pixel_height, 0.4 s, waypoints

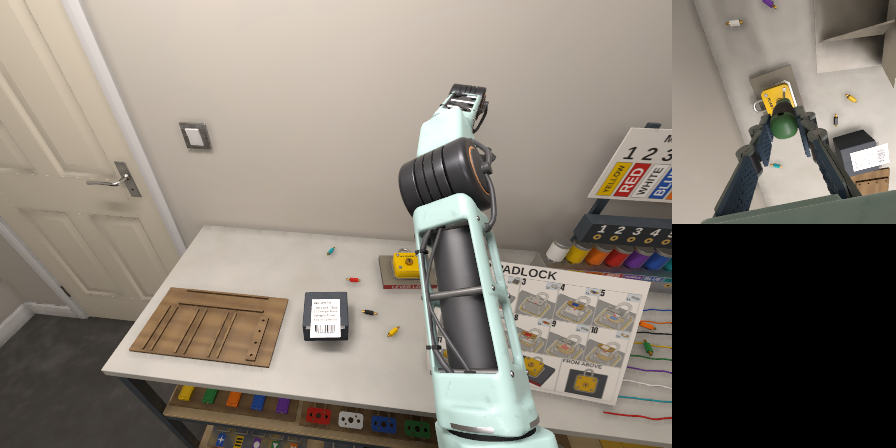R 267 487 653, -1 100 0, -6 0 -100, 31. Base. Camera 774, 0 63 77, 100 0 0

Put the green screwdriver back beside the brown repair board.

R435209287500500500469 B499513500
